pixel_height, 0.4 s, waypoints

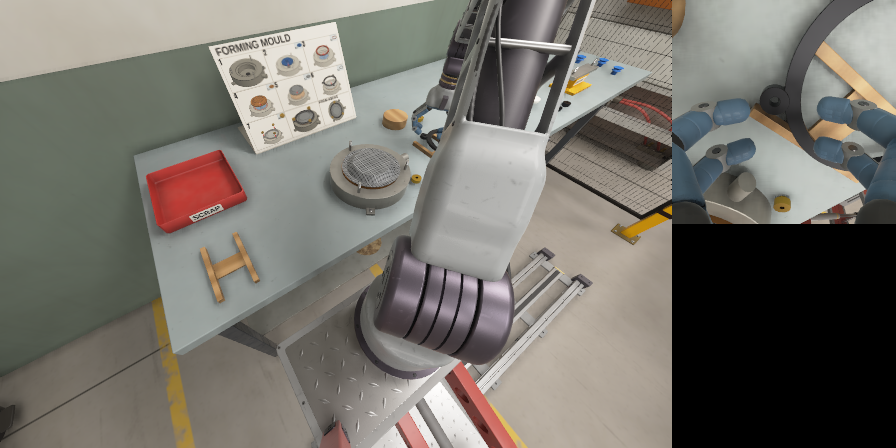R 313 445 686, -6 100 -4, 95 5 -30, 49, tips 18 -32 132, 18 32 131, -18 32 131, -18 -32 131. Base. Camera 490, 0 82 57, 100 0 0

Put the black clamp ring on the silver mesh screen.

R424141015497501504501t500500500i500501500m500501500r500499500 B500500500
